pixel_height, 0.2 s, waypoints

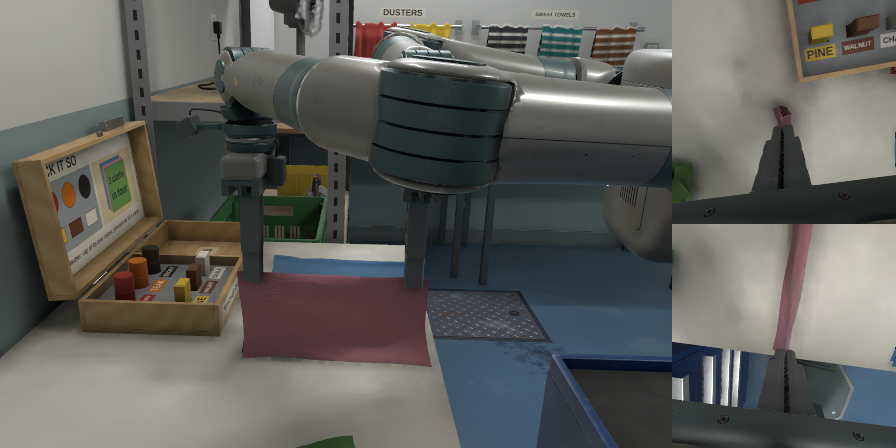R 109 305 712, 0 100 -5, 6 5 100, 2. L -109 304 726, 0 100 -5, 6 5 100, 2. Base. Camera 426, 0 31 95, 100 -1 0

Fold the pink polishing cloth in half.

R410282102495500500501 L256276101495500501501 B500500500
